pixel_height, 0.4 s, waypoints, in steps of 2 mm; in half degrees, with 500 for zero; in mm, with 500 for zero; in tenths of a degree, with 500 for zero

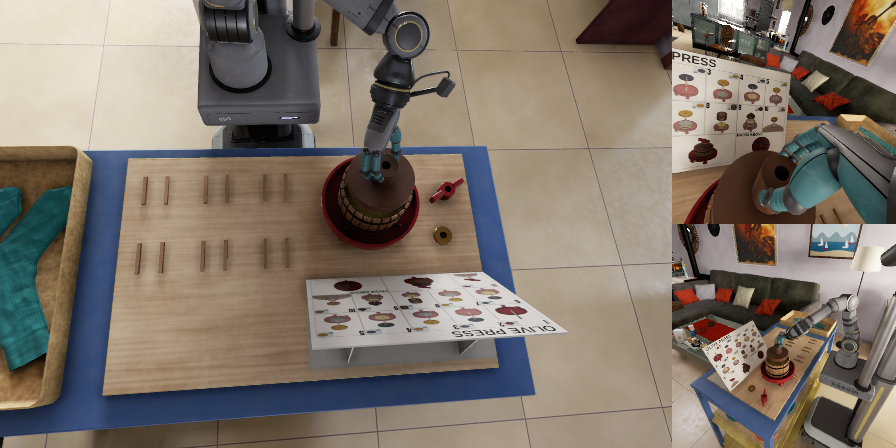R 146 633 315, 32 91 -28, -65 0 -76, 37, tips 13 15 105, 17 64 105, 3 65 105. Base. Camera 1692, 8 95 31, 100 -9 0

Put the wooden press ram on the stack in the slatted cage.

R380179502500500500485t500518496i500489498m501493498 B500500500
